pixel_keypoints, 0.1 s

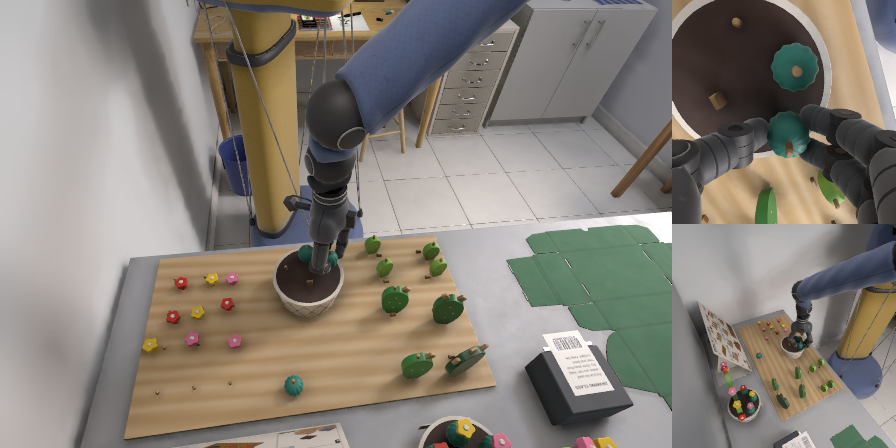R -15 70 778, -3 65 76, 33 -71 62, 22, tips 0 -22 176, 15 22 177, -15 23 178. Base. Camera 740, 4 -66 -75

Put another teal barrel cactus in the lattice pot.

R492495505489558511494543499t500521491i500485494m500481493 B500500500
